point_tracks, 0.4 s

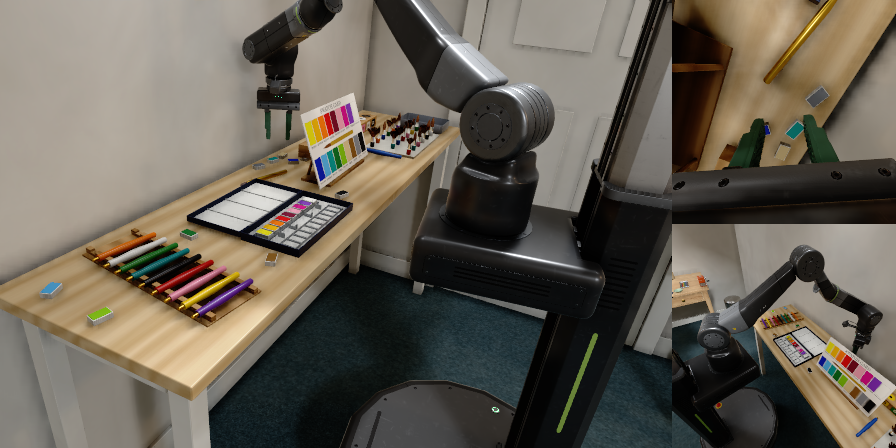R -157 -243 1341, -7 89 45, -99 -3 -10, 41. Base. Camera 497, 7 -89 -45
0: (277.9, 88.8, 1.287)
1: (288.3, 134.1, 1.344)
2: (265.8, 133.0, 1.338)
base: (0.000, 0.000, 0.000)

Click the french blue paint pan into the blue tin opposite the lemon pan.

0: (293.7, 101.9, 1.354)
1: (302.9, 144.1, 1.414)
2: (281.7, 144.0, 1.401)
